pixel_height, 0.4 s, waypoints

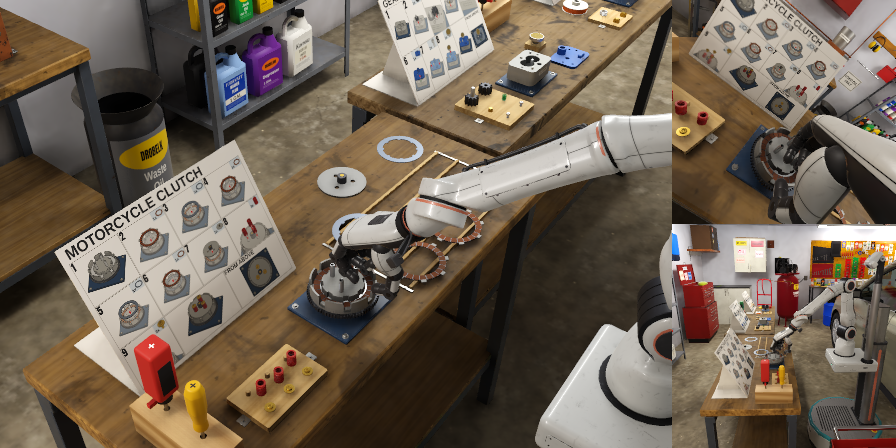R 62 1033 1033, 1 100 0, -79 1 61, 16, tips 24 41 155, 25 93 157, 8 62 113, -14 57 93, -30 55 84. Base. Camera 1108, 0 65 76, 100 0 0

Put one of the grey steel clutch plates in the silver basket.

R367251127499500498499t500500501i500500500m500499495r500500500l501499499 B500500500
